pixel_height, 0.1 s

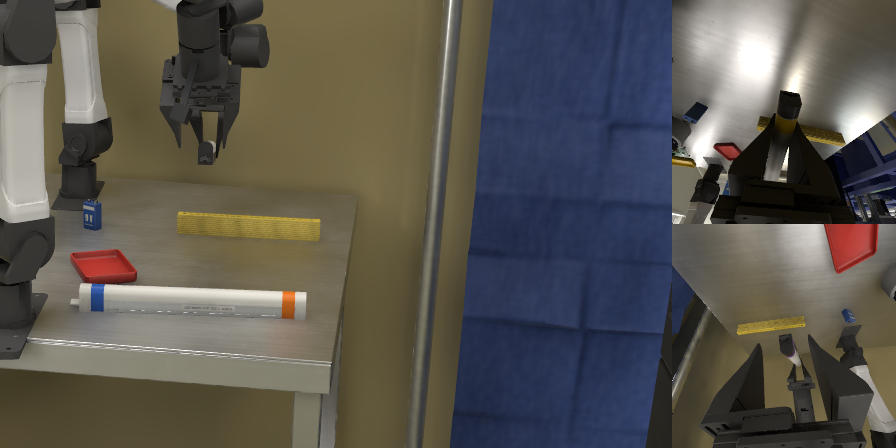R -173 349 1524, 1 89 45, -100 3 -5, 60. L -193 438 1828, 2 97 -23, 100 0 7, 21. Camera 549, 2 29 96, 100 -6 0

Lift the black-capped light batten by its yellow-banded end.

R201139199500500500496 L209150111500500500490
